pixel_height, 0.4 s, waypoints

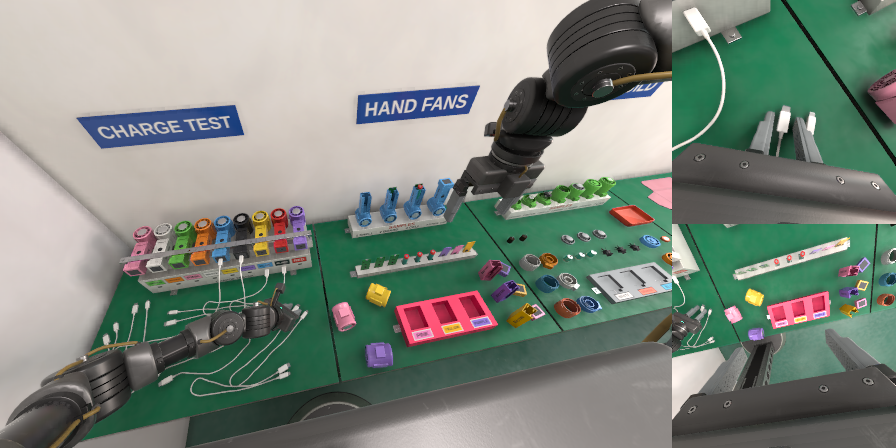R 288 360 345, 0 100 0, 98 0 18, 110. L -145 823 321, 31 83 47, 84 0 -55, 27. Base. Camera 839, 0 76 65, 100 0 0

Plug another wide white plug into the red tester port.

R476210479 L293309016500500500473 B500500500
